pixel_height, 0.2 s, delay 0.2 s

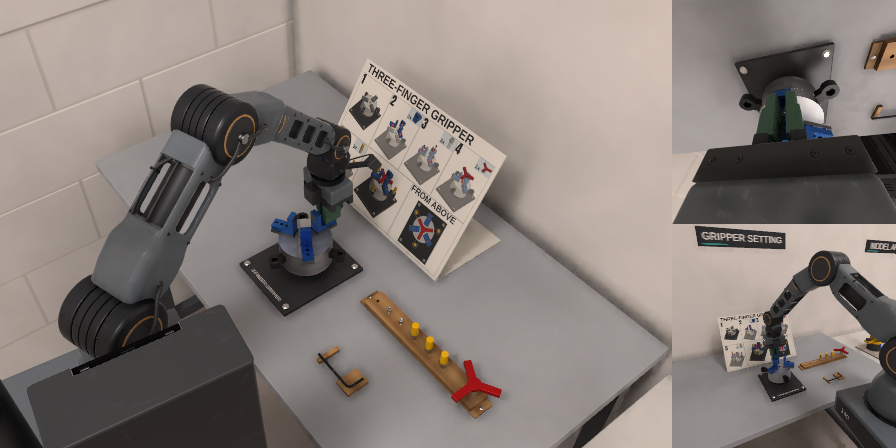R -24 1041 1046, 1 100 1, 60 0 -80, 9. Base. Camera 1162, -1 72 70, 100 1 0

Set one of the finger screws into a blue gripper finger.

R328211121500500500515 B500500500
